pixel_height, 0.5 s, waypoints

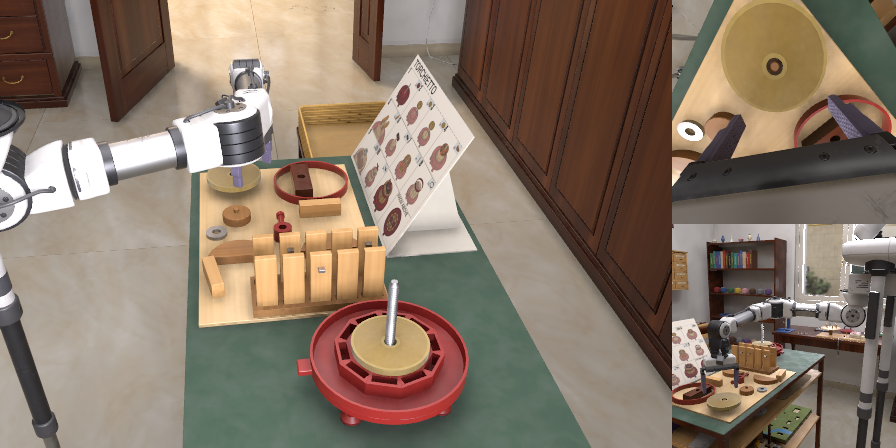R -173 790 1381, 1 100 1, 45 -1 89, 110. Base. Camera 858, 1 56 83, 100 -2 0

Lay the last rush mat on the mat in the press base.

R246177040
